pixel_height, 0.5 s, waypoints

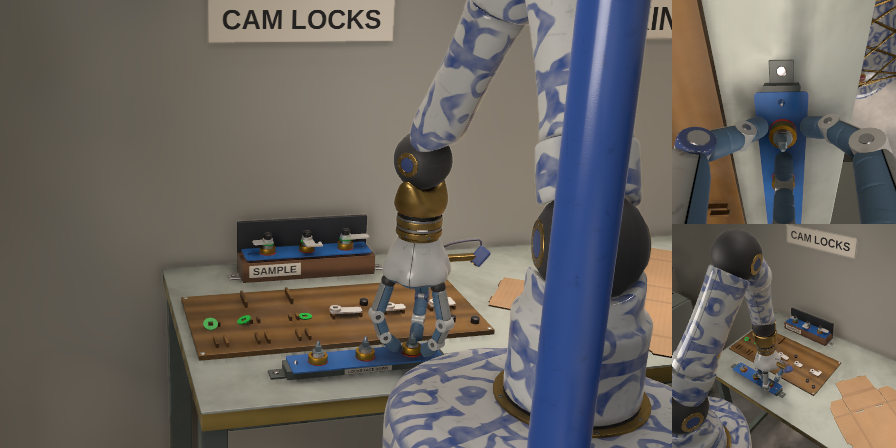R 124 594 1225, 1 100 -1, -27 0 -96, 33, tips 0 -25 146, 22 13 146, -21 12 146. Base. Camera 621, 1 33 94, 100 -3 0

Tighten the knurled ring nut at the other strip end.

R411344020499424501493t500500499i498499499m502498499 B501500500
